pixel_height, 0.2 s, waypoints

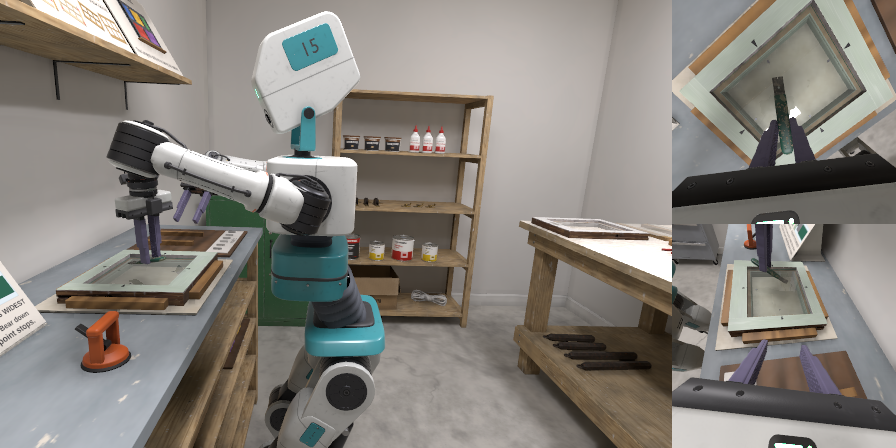R -493 284 1321, -15 71 -69, -98 0 21, 60. L -468 321 997, 2 100 7, 46 -7 88, 22. Base. Camera 412, 1 21 98, 100 -4 0

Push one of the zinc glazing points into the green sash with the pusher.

R186217128502499500500 L152252094496470500478 B500500500
